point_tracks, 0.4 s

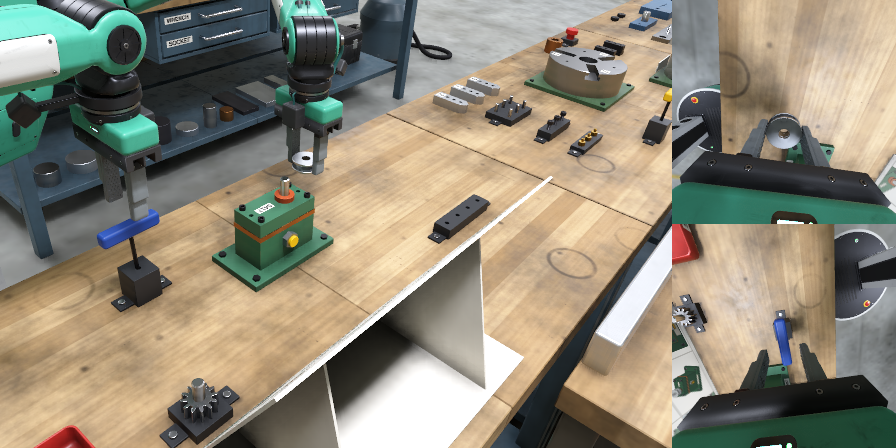R -264 -30 733, -8 81 58, -75 -43 50, 45. L -52 -109 1008, -7 82 57, 75 42 -51, 47. Camera 580, 7 -81 -58
0: (111.1, 111.3, 0.663)
1: (140.0, 210.2, 0.717)
2: (110.2, 188.6, 0.749)
10: (307.9, 94.0, 0.939)
11: (319.1, 166.9, 0.990)
12: (290.9, 152.5, 1.025)

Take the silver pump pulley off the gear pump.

0: (111.0, 110.9, 0.663)
1: (140.0, 210.0, 0.717)
2: (110.1, 188.4, 0.749)
10: (306.6, 120.4, 0.988)
11: (315.4, 187.3, 1.042)
12: (292.5, 175.0, 1.072)
